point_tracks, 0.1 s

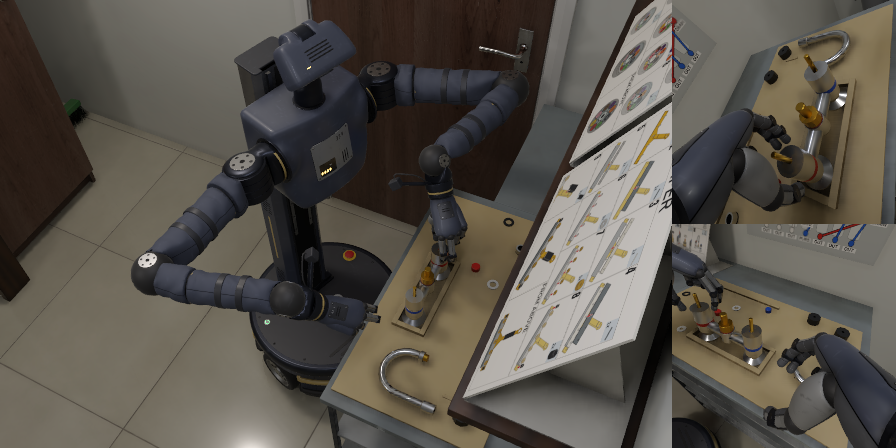R 47 194 1664, 22 17 96, 95 21 -25, 52, tips 15 13 124, 24 81 125, 6 80 125, -10 40 66, -21 40 59. L 255 57 1800, 8 63 77, -24 -74 63, 52, tips 15 -13 124, 24 -80 126, 6 -79 125, -10 -42 58, -22 -41 54. Base. Camera 1556, -7 -63 -77
0: (344.8, 305.8, 1.549)
1: (340.5, 305.5, 1.673)
2: (371.2, 313.1, 1.655)
3: (0.015, 0.013, 0.124)
4: (0.024, 0.081, 0.125)
5: (0.006, 0.080, 0.125)
6: (-0.010, 0.040, 0.066)
7: (-0.021, 0.040, 0.059)
10: (441.5, 214.7, 1.707)
11: (435.2, 235.2, 1.823)
12: (445.0, 257.7, 1.777)
13: (0.015, -0.013, 0.124)
14: (0.024, -0.080, 0.126)
15: (0.006, -0.079, 0.125)
16: (-0.010, -0.042, 0.058)
17: (-0.022, -0.041, 0.054)
base: (0.000, 0.000, 0.000)

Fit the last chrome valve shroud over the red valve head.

0: (344.7, 305.5, 1.549)
1: (340.4, 305.3, 1.673)
2: (371.2, 312.9, 1.655)
5: (0.006, 0.081, 0.125)
6: (-0.010, 0.040, 0.065)
10: (442.1, 204.5, 1.706)
11: (435.7, 225.6, 1.821)
12: (445.7, 248.2, 1.775)
14: (0.023, -0.081, 0.126)
15: (0.006, -0.080, 0.125)
16: (-0.010, -0.041, 0.061)
17: (-0.021, -0.040, 0.057)
